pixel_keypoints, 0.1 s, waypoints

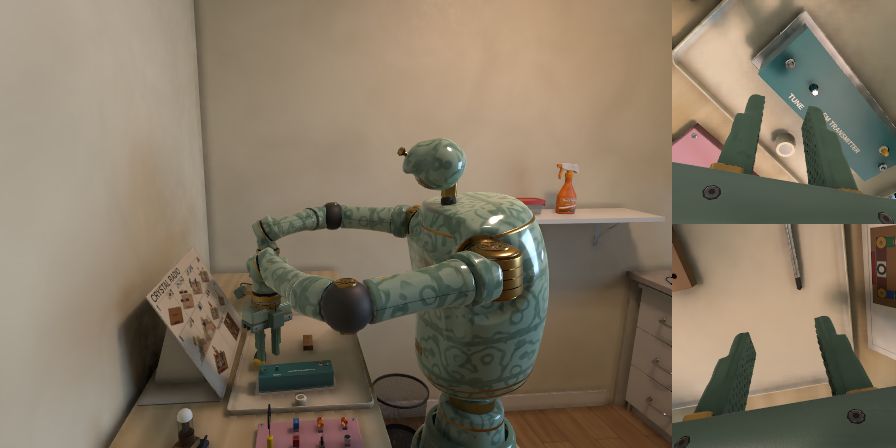R -200 222 1275, 0 98 20, -100 2 -8, 46. L -160 303 998, 0 98 20, 72 -13 68, 30. Base. Camera 605, 0 -98 -20

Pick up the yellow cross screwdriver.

R429577450441636451418637450 L445602440461676432431680451 B500500500
